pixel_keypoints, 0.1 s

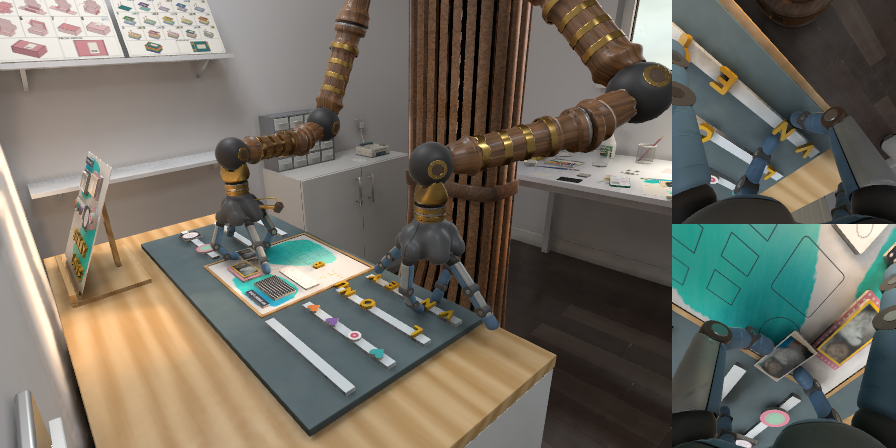R -242 86 1157, 6 93 36, -86 24 -45, 44, tips 0 -32 163, 146 0 157, 0 32 163, -146 0 157. L 188 156 865, 6 93 36, 79 -26 55, 33, tips 0 26 179, 146 0 158, 0 -26 180, -146 0 157. Base. Camera 505, -6 -93 -36

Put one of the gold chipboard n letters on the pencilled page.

R405484500421542498401549502t500500500i500500500m500497500r500500500 L591532500596608494584616506t500492500i500500500m500509499r500500500 B500500500
